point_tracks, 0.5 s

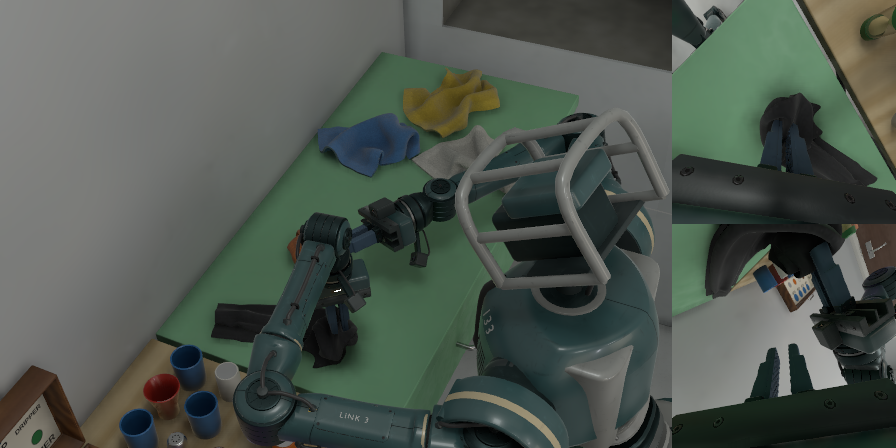R 6 41 1785, -86 40 -32, 46 31 -83, 13. L 5 168 1752, 9 73 68, -97 21 -10, 7. Base. Camera 2174, -8 -72 -68
0: (397.4, 218.9, 1.823)
1: (333.9, 244.0, 1.798)
2: (342.9, 250.4, 1.771)
10: (331.4, 273.4, 1.671)
11: (330.1, 325.0, 1.751)
12: (345.6, 321.5, 1.754)
base: (0.000, 0.000, 0.000)

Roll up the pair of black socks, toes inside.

10: (330.2, 270.8, 1.667)
11: (329.8, 323.8, 1.745)
12: (343.8, 317.8, 1.752)
